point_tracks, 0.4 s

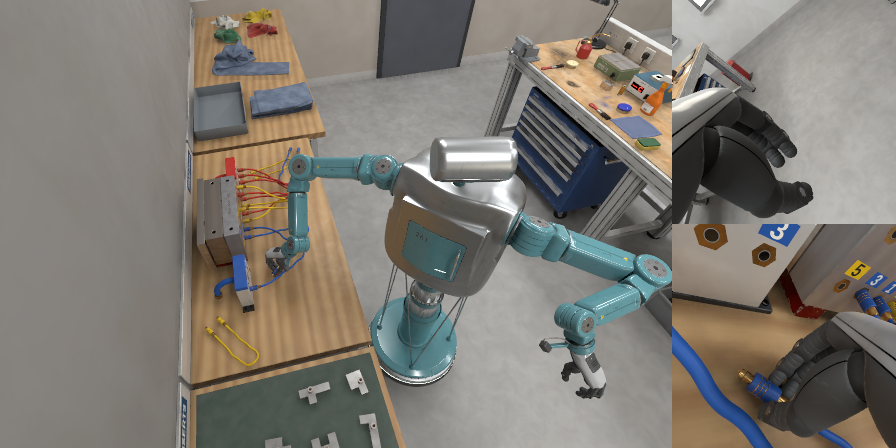R -245 182 1547, -4 70 71, -87 -37 32, 14, tips 15 30 125, 21 61 125, 4 58 125. L 642 434 1015, 2 65 76, -57 -62 55, 28, tips 15 -26 125, 21 -68 126, 4 -68 125. Base. Camera 1305, -2 -65 -76
0: (273.1, 248.2, 1.462)
1: (278.8, 269.0, 1.542)
2: (272.0, 265.7, 1.552)
3: (0.015, 0.030, 0.125)
4: (0.021, 0.061, 0.125)
5: (0.004, 0.058, 0.125)
10: (595.1, 367.8, 0.923)
11: (564.9, 376.3, 1.028)
12: (581.0, 391.3, 1.002)
13: (0.015, -0.026, 0.125)
14: (0.021, -0.068, 0.126)
15: (0.004, -0.068, 0.125)
base: (0.000, 0.000, 0.000)

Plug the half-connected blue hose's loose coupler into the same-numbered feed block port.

0: (273.4, 248.4, 1.464)
1: (277.8, 268.5, 1.545)
2: (273.8, 266.6, 1.552)
3: (0.021, 0.072, 0.103)
4: (0.019, 0.032, 0.113)
5: (0.004, 0.047, 0.119)
10: (595.1, 367.8, 0.923)
11: (564.8, 376.3, 1.028)
12: (580.9, 391.3, 1.002)
